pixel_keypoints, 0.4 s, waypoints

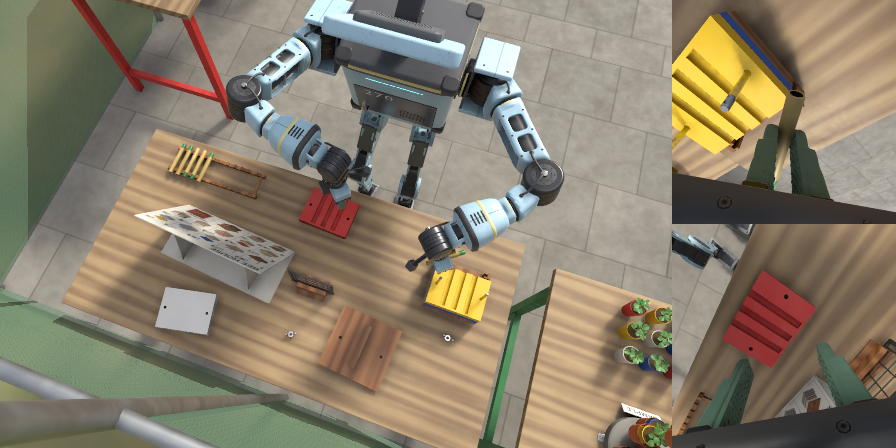R 1 -84 1415, 3 33 94, 41 86 -31, 62. L 312 103 1408, 27 26 93, -28 -90 33, 14. Base. Camera 1540, -3 -33 -94

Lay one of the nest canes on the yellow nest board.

R498432500494440500505474500 L600538500601545499604555502 B497501516
